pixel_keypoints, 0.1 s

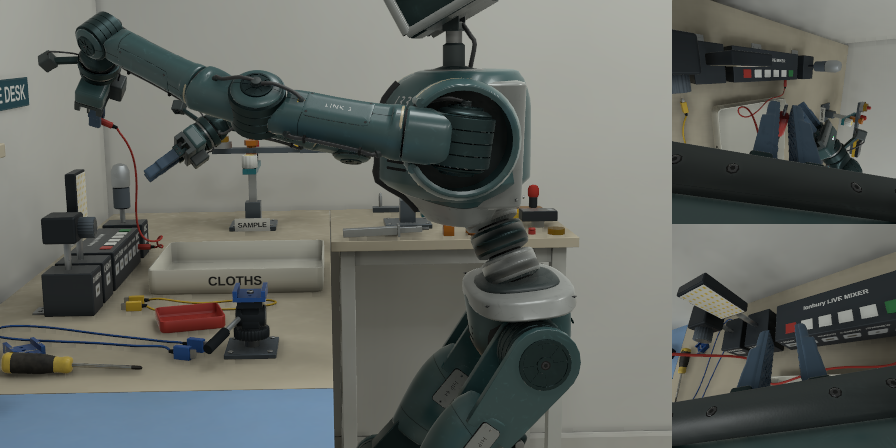R -372 -102 1942, -76 60 -23, -17 15 97, 24. L -426 -191 1717, -23 53 81, 18 -80 57, 11. Base. Camera 466, -2 -98 -18

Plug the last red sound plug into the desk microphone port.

R363350478313388469312399469 L264272500264332498260345502
